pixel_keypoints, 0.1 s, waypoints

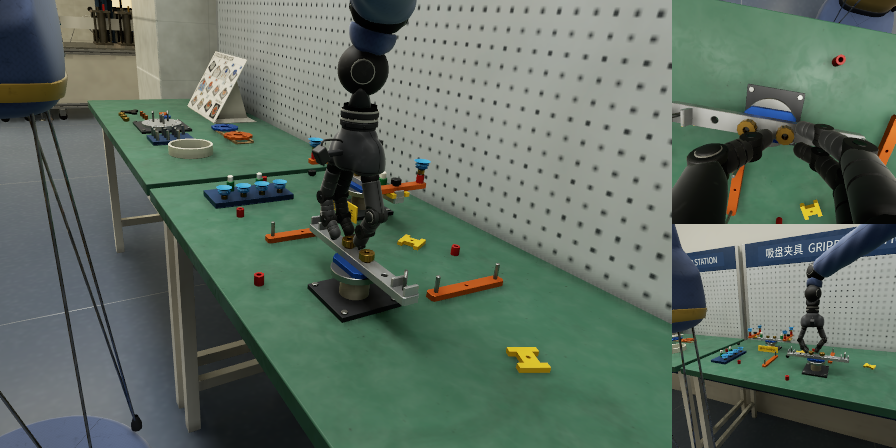R 25 12 846, -6 92 38, -59 -33 73, 27, tips 0 -26 177, 15 24 178, -15 24 178. Base. Camera 446, 6 -92 -38

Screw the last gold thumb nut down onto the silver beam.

R519407500524513510503505491t500501499i500500500m500500500 B500500500
